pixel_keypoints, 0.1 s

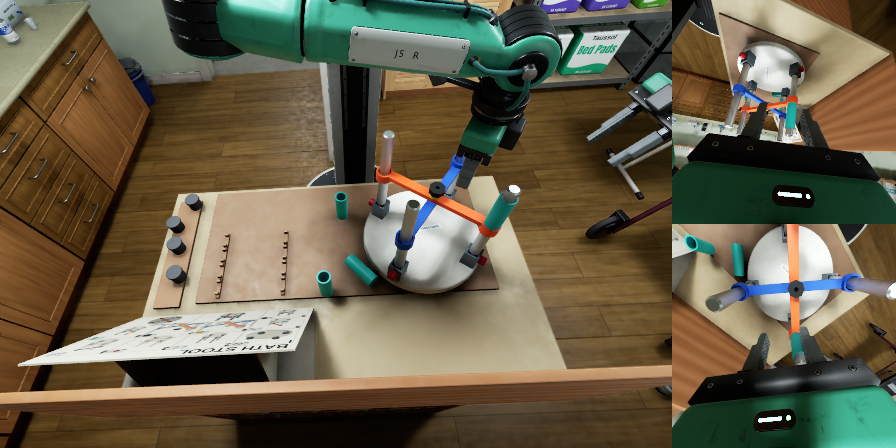R 227 -92 556, 6 54 84, 51 -74 44, 46. L 493 -139 596, -59 55 60, 21 82 -54, 50. Base. Camera 766, -5 -54 -84

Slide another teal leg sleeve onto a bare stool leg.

R605321532583426526595388526 L846309500 B500500500
